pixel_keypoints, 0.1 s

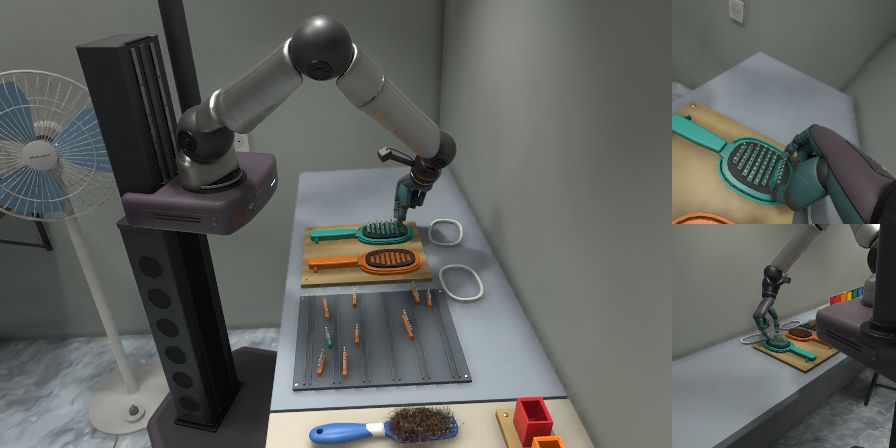R 151 -16 1213, -21 90 39, -1 -40 92, 20, tips 15 22 125, 15 72 125, 6 43 72, -10 40 64, -21 39 58. Base. Camera 647, -6 -87 -49

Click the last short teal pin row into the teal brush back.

R574422501561494504560486498t500502500i500498500m500500500r500500500l500500500 B500500500
